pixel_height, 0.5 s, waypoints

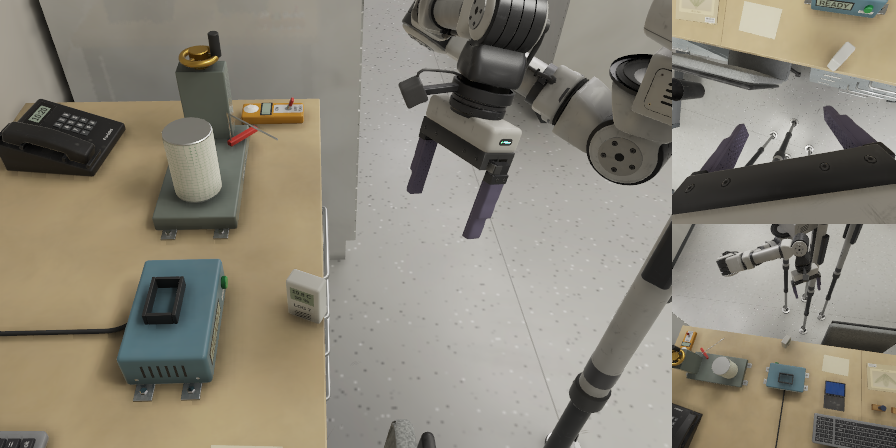R 132 459 530, -21 94 -25, -48 12 87, 103. Camera 765, 0 68 73, 100 0 0

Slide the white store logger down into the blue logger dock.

R369215238495465508491
